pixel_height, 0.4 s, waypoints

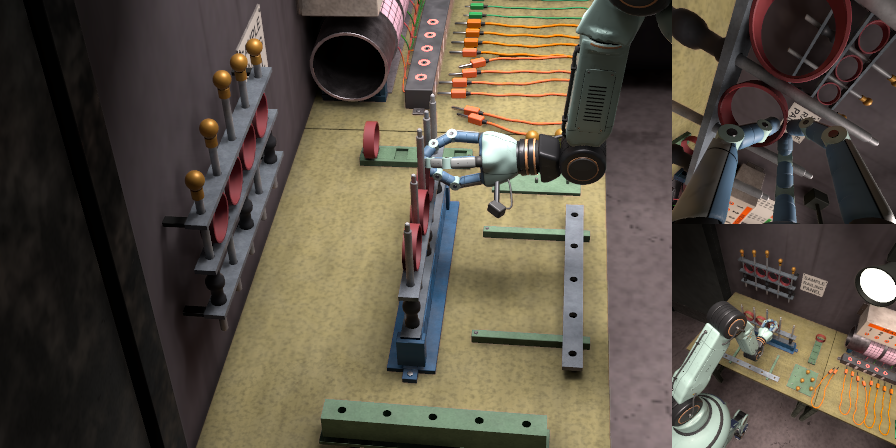R 63 1091 1507, -98 11 18, -11 -99 2, 8, tips 0 -14 147, 9 7 145, -9 7 144. Base. Camera 1319, -5 63 78, 100 8 0

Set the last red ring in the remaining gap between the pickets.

R428161228500500500516t500492500i509504502m491504502 B500500500
